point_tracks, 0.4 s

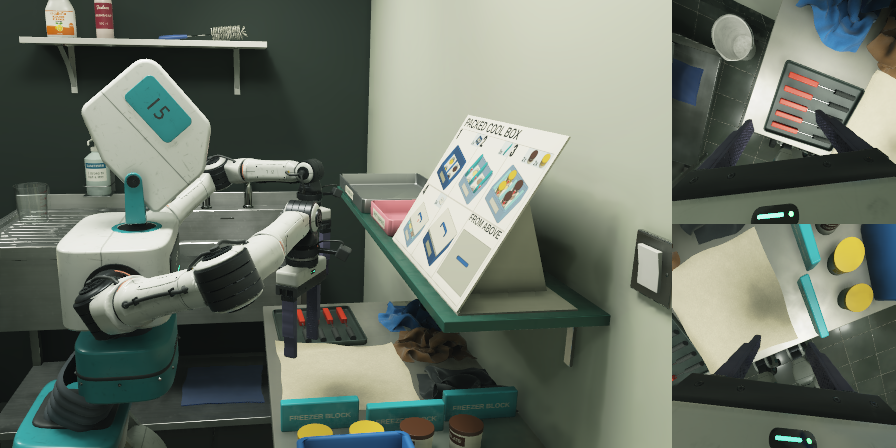R -68 237 1273, -1 97 24, -41 21 -89, 85. L -71 112 1728, -1 97 24, 63 19 -76, 115. Base. Camera 673, 1 -97 -24
0: (301.0, 284.3, 1.245)
1: (312.5, 331.3, 1.320)
2: (288.5, 351.1, 1.227)
10: (308.7, 221.5, 1.699)
11: (323.9, 270.4, 1.676)
12: (294.5, 258.5, 1.779)
base: (0.000, 0.000, 0.000)

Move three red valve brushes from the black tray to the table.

0: (297.6, 292.4, 1.231)
1: (312.8, 342.0, 1.294)
2: (281.7, 357.3, 1.225)
10: (309.9, 229.6, 1.690)
11: (329.7, 277.0, 1.682)
12: (291.4, 268.1, 1.756)
